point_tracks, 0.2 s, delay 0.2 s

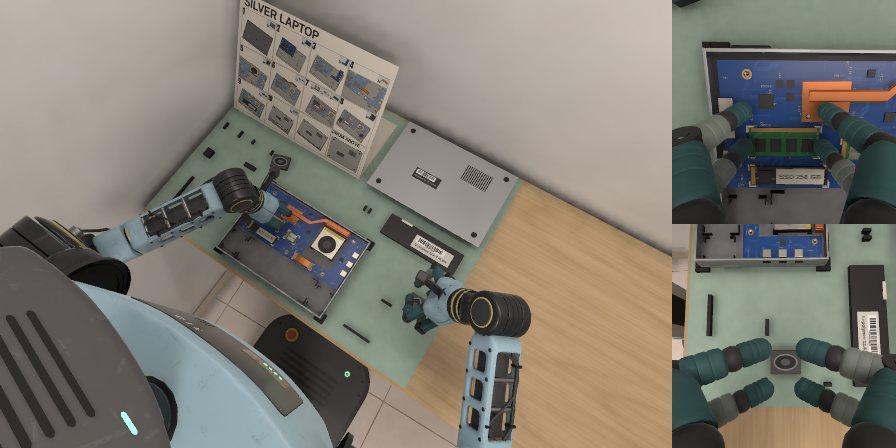R 162 144 791, -38 3 93, 55 -79 26, 16, tips 19 -16 109, 19 16 109, -19 16 109, -19 -16 109. L -157 -30 957, 16 15 97, 83 51 -22, 54, tips 19 35 131, 19 -34 131, -19 -37 131, -19 36 131. Base. Camera 916, -5 -33 -94
0: (453.6, 303.0, 0.680)
1: (410.3, 301.2, 0.786)
2: (419.1, 286.4, 0.795)
3: (0.019, -0.016, 0.109)
4: (0.019, 0.016, 0.109)
5: (-0.019, 0.016, 0.109)
6: (-0.019, -0.016, 0.109)
10: (253.1, 200.7, 0.840)
11: (283.1, 218.5, 0.949)
12: (259.4, 203.4, 0.965)
13: (0.019, 0.035, 0.131)
14: (0.019, -0.034, 0.131)
15: (-0.019, -0.037, 0.131)
16: (-0.019, 0.036, 0.131)
base: (0.000, 0.000, 0.000)

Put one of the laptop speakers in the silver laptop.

0: (453.8, 302.9, 0.680)
1: (410.4, 301.1, 0.786)
2: (419.2, 286.4, 0.795)
10: (252.8, 200.3, 0.838)
11: (283.7, 218.6, 0.946)
12: (258.5, 202.6, 0.963)
13: (0.019, 0.037, 0.131)
14: (0.019, -0.037, 0.131)
16: (-0.019, 0.038, 0.131)
